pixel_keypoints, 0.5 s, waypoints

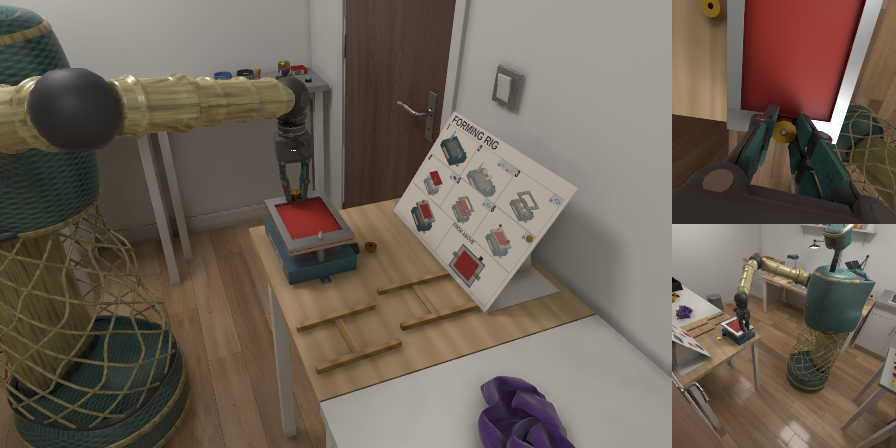R -99 -83 1191, 1 84 55, -98 12 -18, 25. Base. Camera 706, 0 -83 -55

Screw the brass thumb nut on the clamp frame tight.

R456379499471444501446450496 B500500500
